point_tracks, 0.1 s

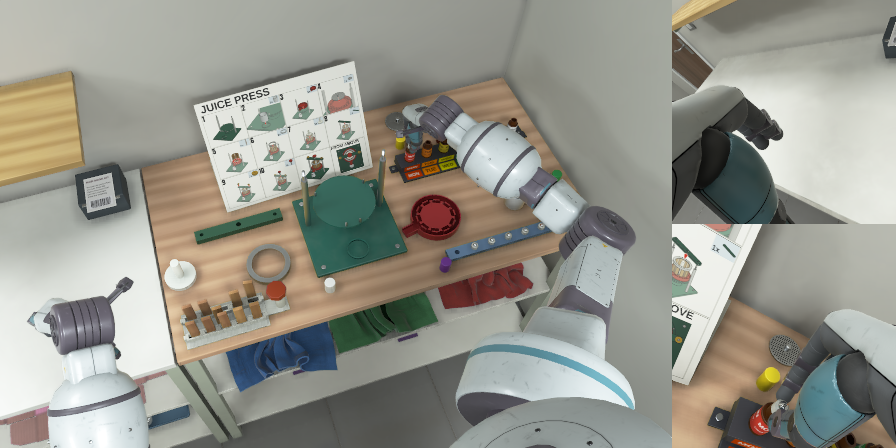R 210 -223 1683, 1 54 84, -18 -83 53, 2, tips 21 42 153, 24 74 155, 9 56 78. L -494 222 1190, 2 54 84, 91 34 -23, 119, tips 21 14 152, 30 -130 154, 6 -130 154. Base. Camera 1406, -1 -54 -84
0: (415.4, 112.1, 1.582)
1: (412.0, 145.1, 1.677)
2: (410.0, 139.1, 1.689)
3: (0.021, 0.042, 0.153)
4: (0.024, 0.074, 0.155)
5: (0.009, 0.056, 0.078)
10: (57.0, 311.4, 1.088)
11: (111.0, 350.8, 1.173)
12: (53.1, 323.2, 1.206)
13: (0.021, 0.014, 0.152)
14: (0.030, -0.130, 0.154)
15: (0.006, -0.130, 0.154)
base: (0.000, 0.000, 0.000)

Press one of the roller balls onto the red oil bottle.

0: (415.5, 109.5, 1.573)
1: (411.8, 142.5, 1.669)
2: (410.1, 136.9, 1.680)
3: (0.022, 0.056, 0.149)
4: (0.026, 0.060, 0.151)
5: (0.009, 0.057, 0.077)
10: (56.7, 311.5, 1.087)
11: (110.7, 350.9, 1.172)
12: (52.7, 323.4, 1.204)
13: (0.021, 0.013, 0.152)
